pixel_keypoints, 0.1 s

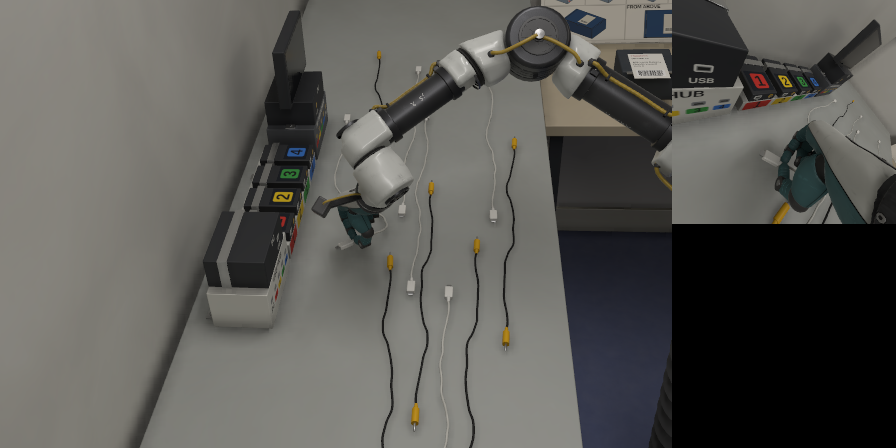R 37 31 1470, 11 78 62, -42 -53 74, 0, tips 17 38 107, 19 52 108, 7 44 66, -10 42 59, -21 40 54. Base. Camera 1815, -8 -78 -62

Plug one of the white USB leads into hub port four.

R515431508524519507522508507t503515491i503487491m500500498r500501497l500501498 B500500500
